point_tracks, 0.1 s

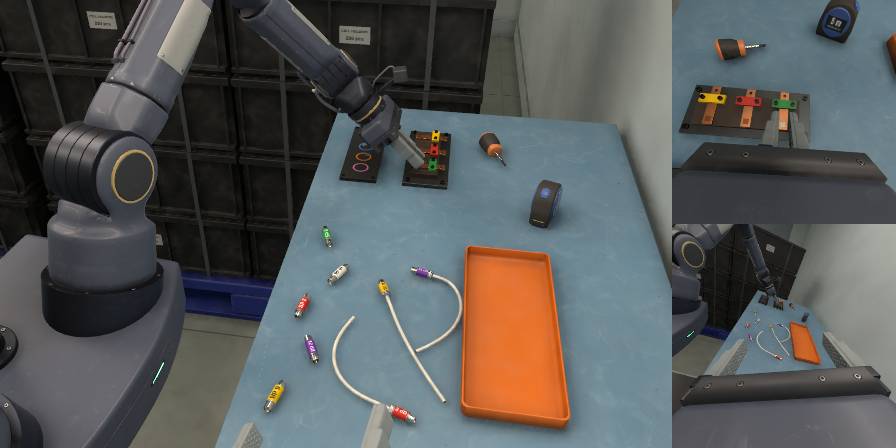R -19 168 534, 26 -45 86, 89 -24 -39, 110. L 151 -124 1249, 70 64 33, -17 59 -79, 13. Camera 1488, -1 -80 -60
0: (257.9, 564.9, 0.431)
1: (243.6, 441.2, 0.560)
2: (385.2, 421.9, 0.509)
10: (372.3, 112.8, 1.209)
11: (414.9, 161.6, 1.236)
12: (416.2, 152.6, 1.262)

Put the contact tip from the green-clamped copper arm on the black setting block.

0: (258.2, 565.0, 0.432)
1: (243.9, 441.3, 0.560)
2: (385.4, 421.9, 0.509)
10: (371.8, 113.9, 1.209)
11: (414.4, 162.1, 1.238)
12: (415.6, 154.2, 1.261)
